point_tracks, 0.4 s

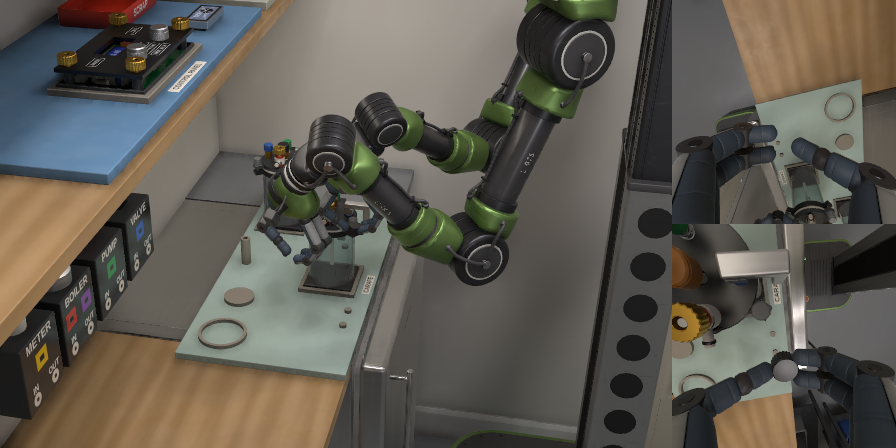R 36 14 1878, 12 88 47, 97 0 -24, 17, tips 0 -18 129, 12 17 131, -12 16 130. L -70 57 1681, -1 87 49, -86 -26 44, 13, tips 0 16 129, 12 -15 131, -12 -15 130. Base. Camera 1117, 0 -87 -49
0: (347.2, 172.5, 1.822)
1: (344.6, 230.2, 1.883)
2: (364.0, 230.3, 1.874)
3: (0.000, -0.018, 0.129)
4: (0.012, 0.017, 0.131)
5: (-0.012, 0.016, 0.130)
10: (292.2, 193.5, 1.622)
11: (284.8, 254.2, 1.689)
12: (301.5, 259.6, 1.674)
13: (0.000, 0.016, 0.129)
14: (0.012, -0.015, 0.131)
15: (-0.012, -0.015, 0.130)
base: (0.000, 0.000, 0.000)

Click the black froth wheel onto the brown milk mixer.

0: (325.0, 129.6, 1.865)
1: (328.4, 187.5, 1.923)
2: (339.9, 186.3, 1.920)
3: (0.000, -0.015, 0.127)
4: (0.012, 0.013, 0.130)
5: (-0.012, 0.013, 0.129)
10: (292.1, 193.5, 1.622)
11: (284.6, 254.2, 1.689)
12: (301.4, 259.7, 1.674)
13: (0.000, 0.015, 0.129)
14: (0.012, -0.015, 0.130)
15: (-0.012, -0.014, 0.130)
